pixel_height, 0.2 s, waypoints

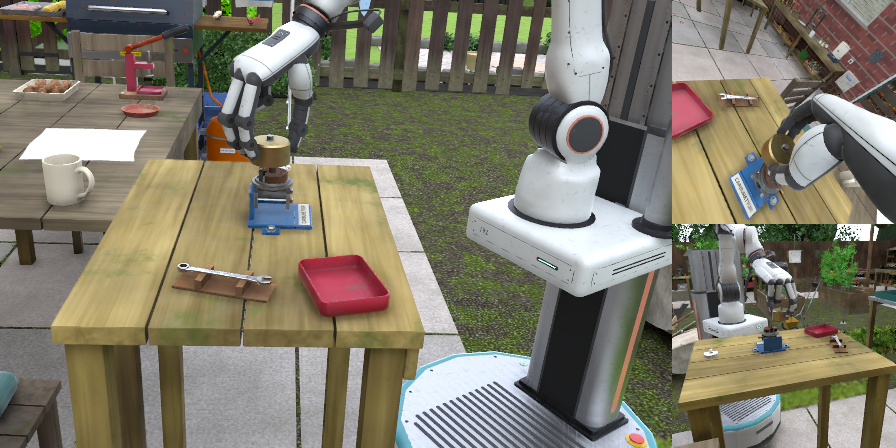R -88 328 1053, -2 100 -1, -81 -2 -58, 57, tips 22 26 176, 34 104 178, 9 105 178, -14 60 80, -31 59 72. Base. Camera 477, 2 40 91, 100 -6 0

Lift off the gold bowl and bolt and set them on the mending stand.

R264160136500500500485t501521496i498489498m500489497r500500500l501500500 B500500500
